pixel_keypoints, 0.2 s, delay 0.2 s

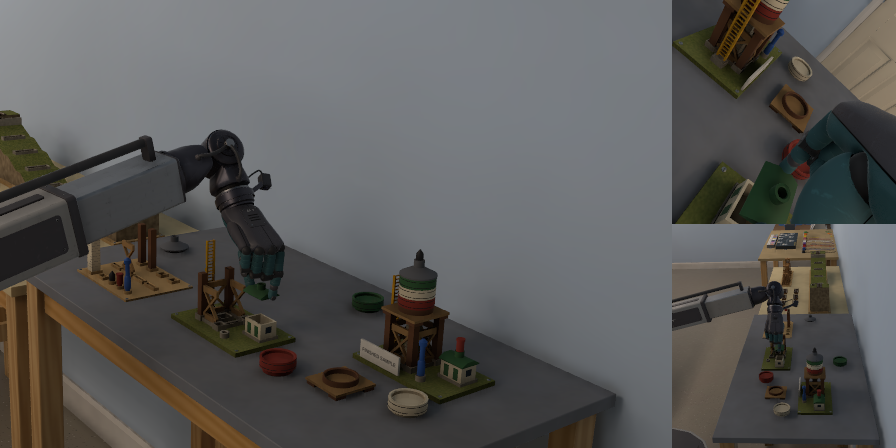R -120 103 1693, -5 96 28, 65 25 -72, 24, tips 15 15 122, 15 75 123, 7 32 71, -8 29 64, -17 31 57. Base. Camera 678, 5 -96 -28

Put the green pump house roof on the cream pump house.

R429514503421614500431622506t500512498i501487499m500500501r500500499l501500501 B500500500
